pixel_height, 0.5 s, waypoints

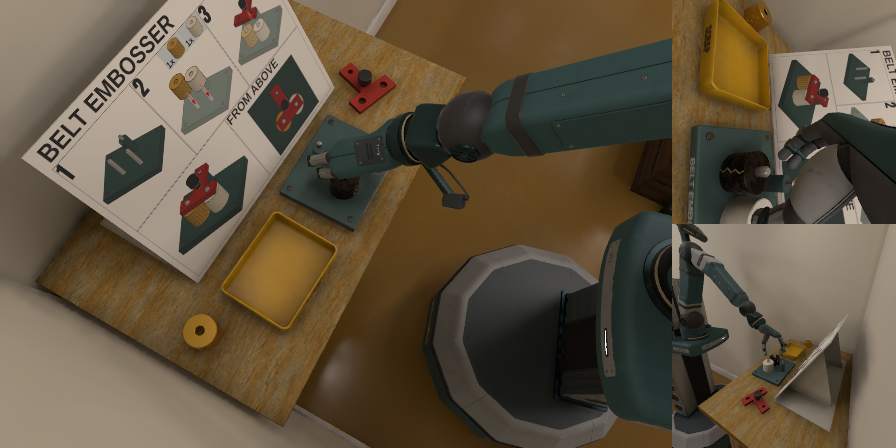R 39 635 330, -8 90 42, -98 0 -18, 59, tips 15 10 124, 21 84 125, 4 84 126. Camera 718, 3 94 34, 100 -3 0

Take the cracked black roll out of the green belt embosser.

R345180044497500500501t500500500i500499500m500500500
